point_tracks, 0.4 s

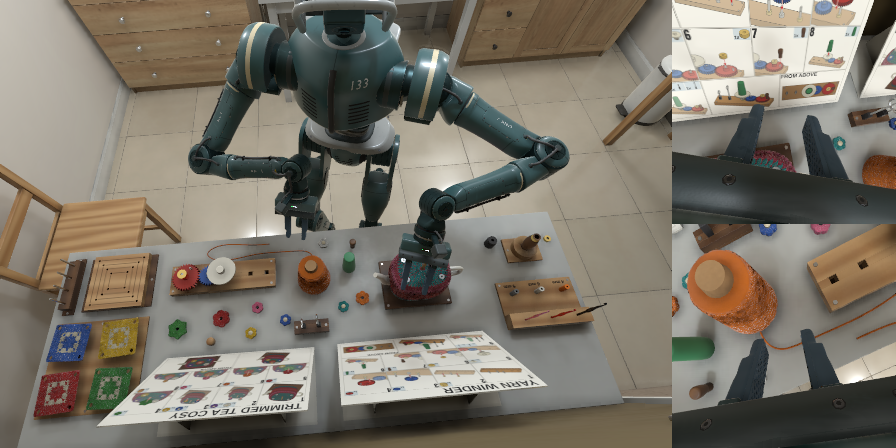R -115 29 1011, -7 83 56, -99 -14 8, 34. L 189 150 837, -16 93 34, -97 -22 14, 40. Base. Camera 1052, -2 -44 -90
0: (295.6, 197.0, 0.944)
1: (304.4, 234.2, 1.009)
2: (286.3, 231.6, 1.014)
10: (425.9, 239.9, 0.797)
11: (401.1, 282.4, 0.842)
12: (426.0, 288.4, 0.833)
base: (0.000, 0.000, 0.000)

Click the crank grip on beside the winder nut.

0: (314.6, 191.8, 0.976)
1: (328.2, 228.1, 1.033)
2: (310.1, 230.1, 1.031)
10: (425.9, 239.9, 0.797)
11: (401.2, 282.4, 0.842)
12: (426.0, 288.4, 0.834)
